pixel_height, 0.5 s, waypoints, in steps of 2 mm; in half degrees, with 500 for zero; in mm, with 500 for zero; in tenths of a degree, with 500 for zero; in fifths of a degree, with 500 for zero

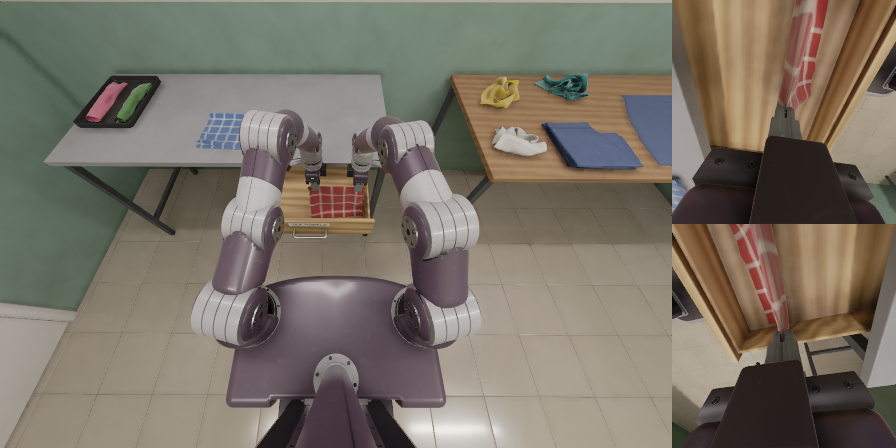R 85 705 532, 0 100 0, 2 0 100, 4. L -80 704 535, 0 100 0, -2 0 -100, 2. Base. Head 0 62. Camera 1524, 0 88 47, 100 0 0

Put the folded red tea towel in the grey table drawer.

R355183380507500501496 L316182380507500499498 B500500500
